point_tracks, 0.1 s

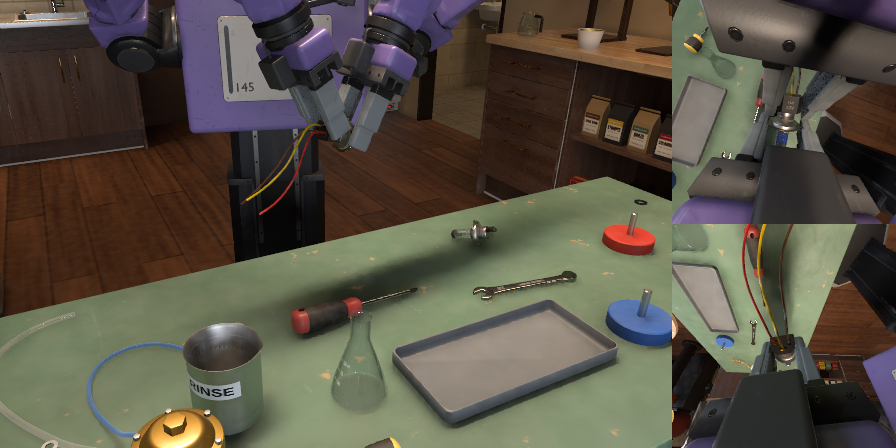R -11 -129 731, 36 74 57, -64 -25 73, 31. L 16 -119 757, -38 91 13, -60 -35 72, 41. Base. Camera 1306, 0 -90 -44
0: (289.2, 37.6, 0.663)
1: (339.5, 126.0, 0.712)
2: (314.8, 121.1, 0.750)
10: (381.7, 49.0, 0.741)
11: (333.0, 129.2, 0.779)
12: (361.0, 140.2, 0.735)
base: (0.000, 0.000, 0.000)

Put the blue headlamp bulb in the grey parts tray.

0: (289.7, 37.7, 0.663)
1: (345.8, 127.3, 0.704)
2: (310.1, 120.2, 0.758)
10: (382.0, 49.1, 0.743)
11: (336.0, 130.3, 0.777)
12: (359.5, 139.3, 0.740)
